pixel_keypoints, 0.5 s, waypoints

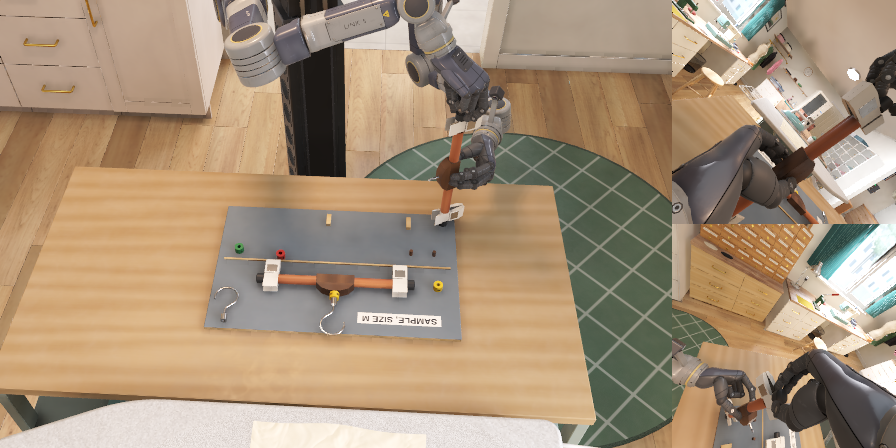R 243 -218 1396, 0 65 76, 85 40 -34, 14, tips 15 31 124, 23 58 125, 6 61 125, -10 40 63, -21 39 57. L 242 -105 1527, -87 38 -31, -49 -65 58, 16, tips 15 -30 124, 23 -62 125, 6 -61 125, -10 -43 55, -22 -42 50. Base. Camera 1266, 0 -65 -76

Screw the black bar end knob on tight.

R634252500624323501627335499t501512496i499493498m500492497r500500495l501501497 L638374519611422496620428505t500472489i499512496m500517492r500500500l500500500 B500500500
